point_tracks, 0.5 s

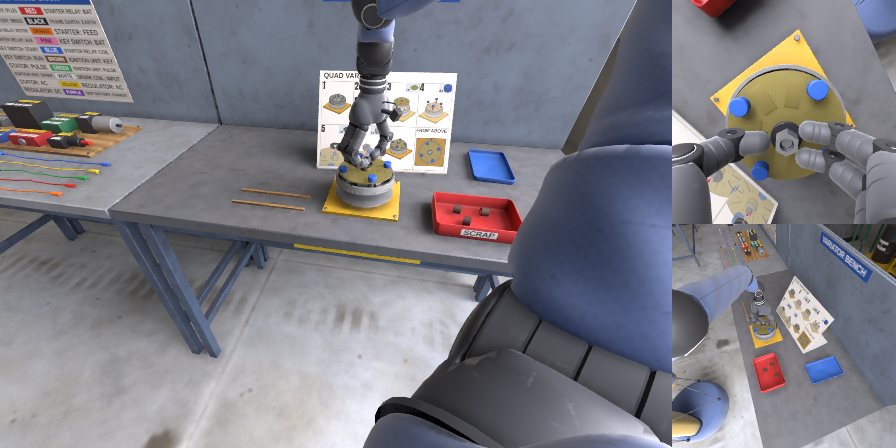R 81 -164 786, 0 78 63, -76 41 -50, 27, tips 0 -26 159, 15 24 160, -15 23 160. Base. Head -43 39. Camera 483, 0 -78 -63
0: (369.2, 114.8, 0.710)
1: (371.9, 157.9, 0.798)
2: (359.3, 163.3, 0.774)
3: (0.000, -0.026, 0.159)
4: (0.015, 0.024, 0.160)
5: (-0.015, 0.023, 0.160)
base: (0.000, 0.000, 0.000)
head: (-0.748, 0.678)

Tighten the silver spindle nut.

0: (368.4, 114.5, 0.711)
1: (363.3, 156.3, 0.804)
2: (366.9, 164.5, 0.769)
5: (-0.015, 0.024, 0.160)
